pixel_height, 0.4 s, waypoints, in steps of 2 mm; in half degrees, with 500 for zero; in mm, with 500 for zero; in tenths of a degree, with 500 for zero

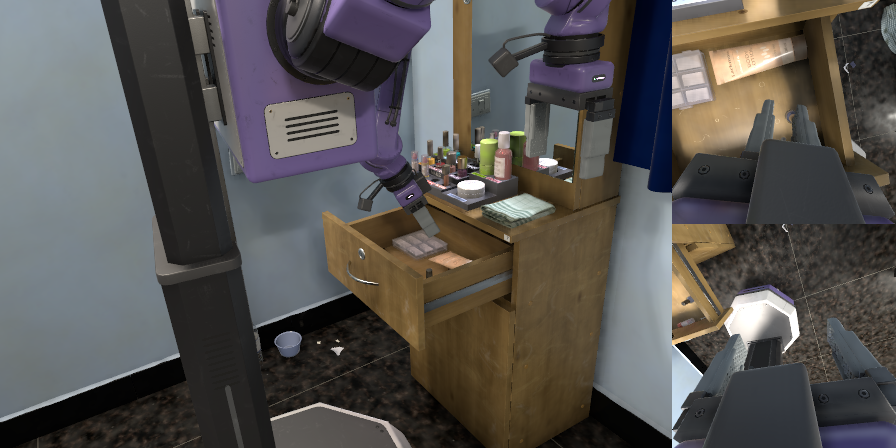R 276 240 677, 0 100 0, 33 0 -95, 94. L 153 496 1034, 47 88 5, 10 1 -100, 24. Base. Camera 1159, -4 41 91, 100 9 0

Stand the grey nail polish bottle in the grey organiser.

R561156460 L427250310498500516500 B500500500
